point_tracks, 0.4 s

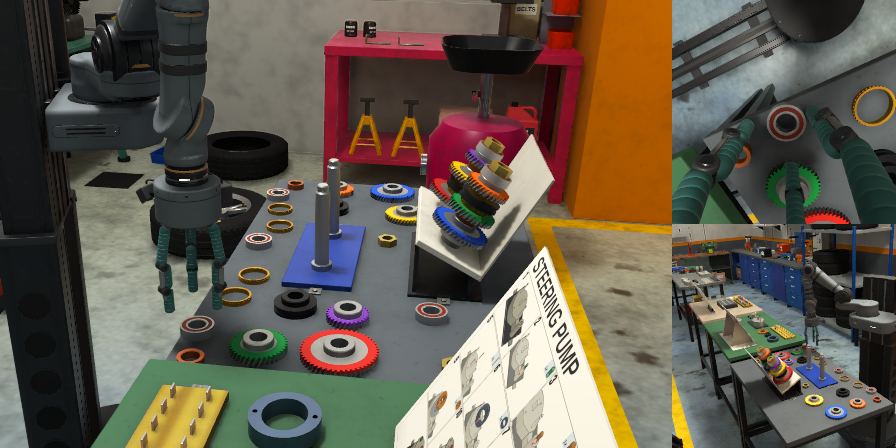R -230 117 1173, -3 92 38, -19 -38 91, 70. Base. Camera 583, 2 -93 -38
0: (188.6, 226.7, 1.128)
1: (192.6, 308.8, 1.133)
2: (192.0, 282.6, 1.214)
base: (0.000, 0.000, 0.000)

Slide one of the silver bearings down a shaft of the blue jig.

0: (189.7, 232.9, 1.134)
1: (193.9, 314.6, 1.138)
2: (193.3, 288.4, 1.220)
